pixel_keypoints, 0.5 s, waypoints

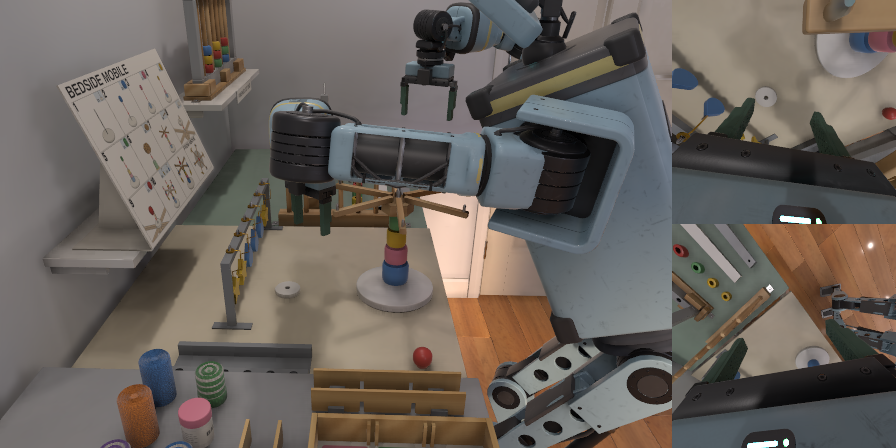R 230 -282 1349, 1 90 43, 88 20 -43, 110. L -52 -1 1132, 2 92 39, 67 28 -69, 78. Base. Camera 653, -1 -90 -43

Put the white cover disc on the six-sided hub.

L448501534465588537438564533 B500500500
